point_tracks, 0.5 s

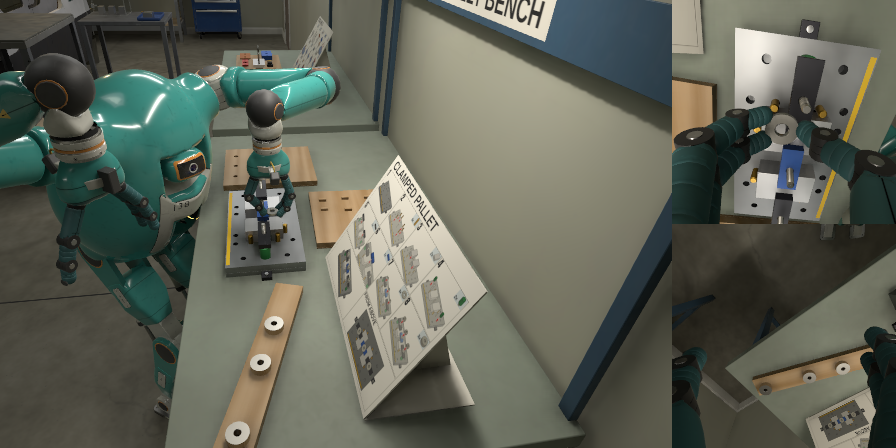R -333 30 652, -3 83 56, 40 -50 76, 126, tips 0 -75 146, 12 74 147, -12 74 147. L -146 -34 994, -3 82 57, -97 12 -22, 19, tips 0 18 145, 12 -17 147, -12 -17 147. Base. Camera 663, 3 -83 -56
0: (87.4, 171.1, 0.585)
1: (67.8, 272.5, 0.596)
2: (146.5, 219.0, 0.708)
3: (0.000, -0.075, 0.146)
4: (0.012, 0.074, 0.147)
5: (-0.012, 0.074, 0.147)
10: (267.2, 160.1, 0.925)
11: (261.8, 208.9, 0.989)
12: (278.9, 207.0, 0.998)
13: (0.000, 0.018, 0.145)
14: (0.012, -0.017, 0.147)
15: (-0.012, -0.017, 0.147)
base: (0.000, 0.000, 0.000)

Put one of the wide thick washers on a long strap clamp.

10: (256.2, 167.0, 0.919)
11: (254.5, 215.2, 0.985)
12: (265.3, 214.5, 0.989)
13: (0.000, 0.012, 0.143)
14: (0.012, -0.012, 0.145)
15: (-0.012, -0.012, 0.145)
